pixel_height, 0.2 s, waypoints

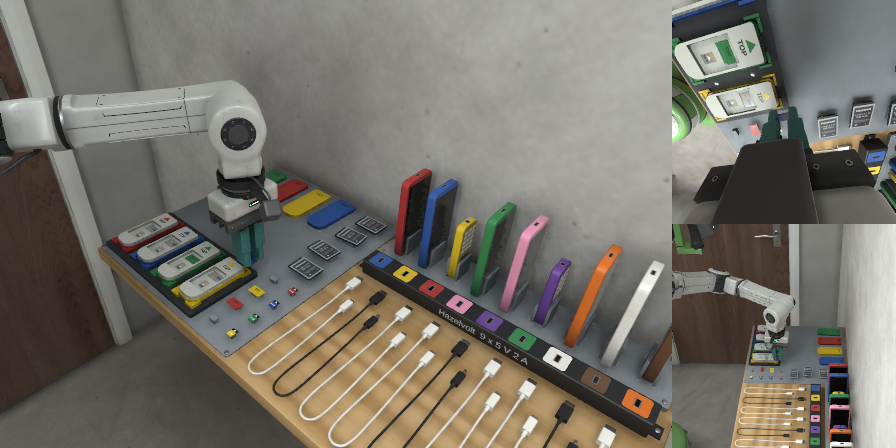R -129 494 614, 0 100 0, 70 0 71, 15. Base. Camera 544, 1 58 82, 100 -2 0

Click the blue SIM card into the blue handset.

R222244051500499500498
